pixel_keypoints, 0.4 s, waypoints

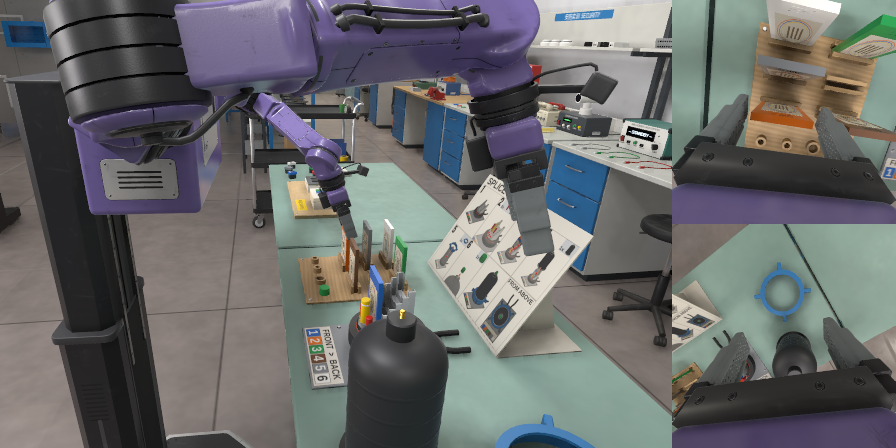R 219 0 514, 31 91 28, -22 36 -91, 94. L 32 8 1223, 30 86 41, 16 38 -91, 86. Base. Camera 583, 2 -93 -38

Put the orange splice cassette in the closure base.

R669345499683473500700529501 L497444500512509521509497480 B500500500
